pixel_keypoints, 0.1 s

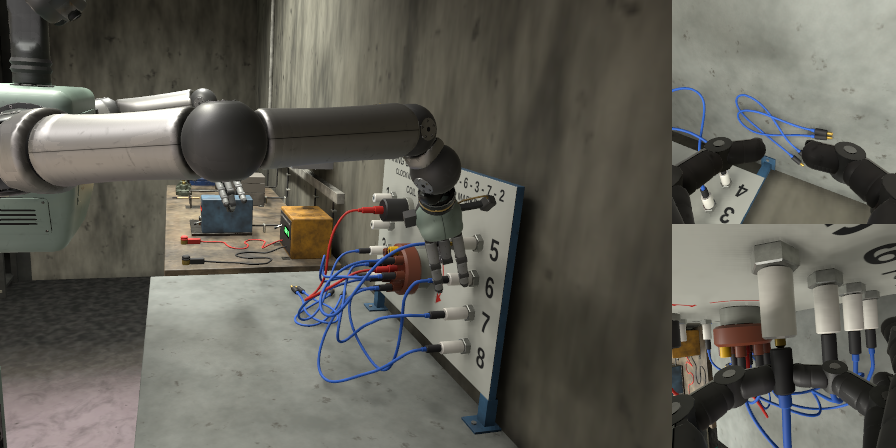R 191 41 1048, 18 53 83, 17 81 -56, 8, tips 0 -14 128, 23 78 145, 0 11 130, -23 78 145. L -286 -36 1568, 24 97 -5, -27 11 96, 24, tips 0 22 129, 23 -102 129, 0 -20 130, -23 -103 129. Base. Camera 602, 6 -97 -23

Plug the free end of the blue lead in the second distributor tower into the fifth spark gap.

R602479502603526500606539504t500517488i500500500m500472478r500500500 L387417500396481503397478498t500500500i500500501m500499500r500501500 B500500500
